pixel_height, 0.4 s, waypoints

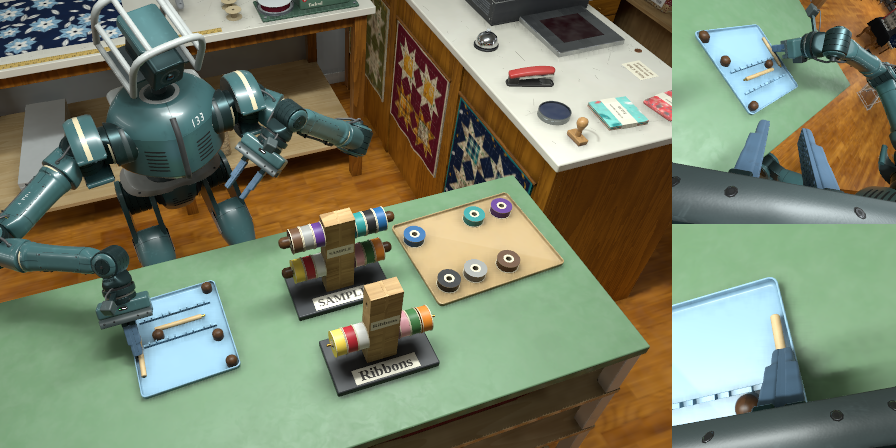R -451 1186 734, 19 82 -54, -94 1 -33, 0. L -233 975 1031, -60 62 -51, -79 -39 47, 32. Base. Camera 1219, 0 73 69, 100 1 0

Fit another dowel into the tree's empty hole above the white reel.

R133334055500500500532 L236188243 B500500500
